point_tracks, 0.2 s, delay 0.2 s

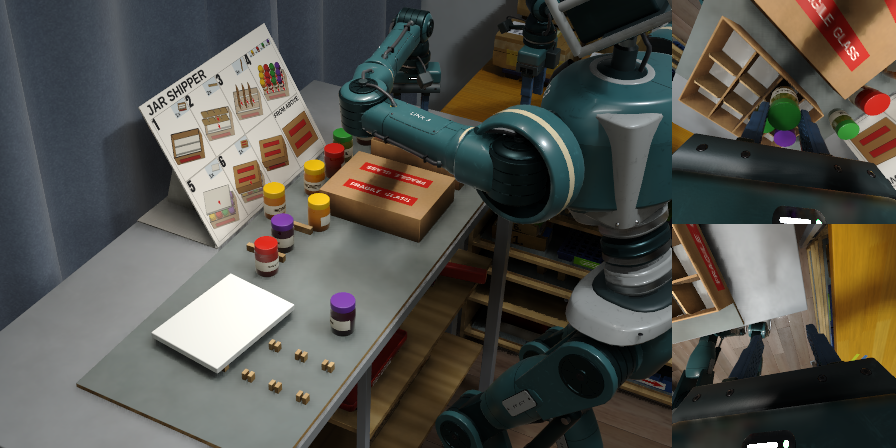R 418 -275 2117, 0 82 58, 51 -50 70, 60. L 152 -213 2033, 1 81 58, -100 1 1, 41. Base. Camera 1120, 0 -82 -58
0: (537.5, 42.3, 2.047)
1: (523.9, 101.9, 2.089)
2: (537.8, 86.6, 2.145)
10: (411.3, 65.7, 1.963)
11: (394.2, 118.9, 2.033)
12: (424.1, 118.7, 2.032)
base: (0.000, 0.000, 0.000)

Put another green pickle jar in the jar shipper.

0: (537.5, 42.3, 2.047)
1: (524.0, 101.9, 2.089)
2: (537.9, 86.6, 2.145)
10: (411.2, 81.2, 1.983)
11: (394.8, 133.3, 2.053)
12: (422.3, 133.3, 2.053)
